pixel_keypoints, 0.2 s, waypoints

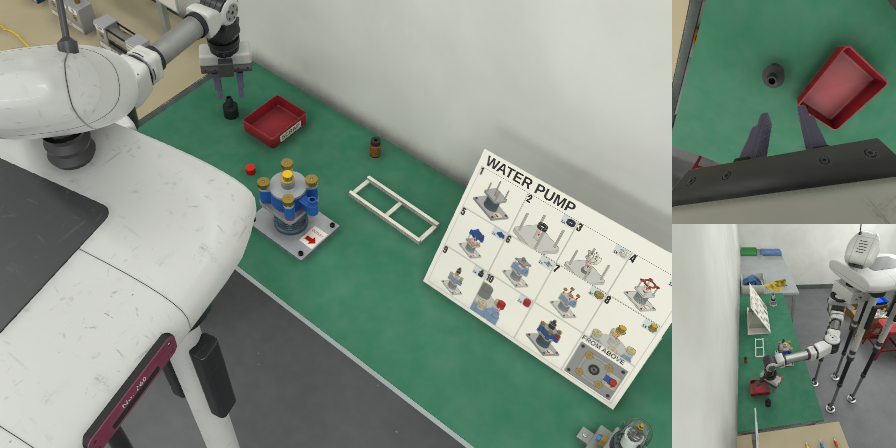R -241 -302 1707, 0 64 77, 100 -8 6, 36. Base. Camera 1250, -1 -62 -78

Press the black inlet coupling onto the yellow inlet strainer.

R385233518379297517404295518 B500500500
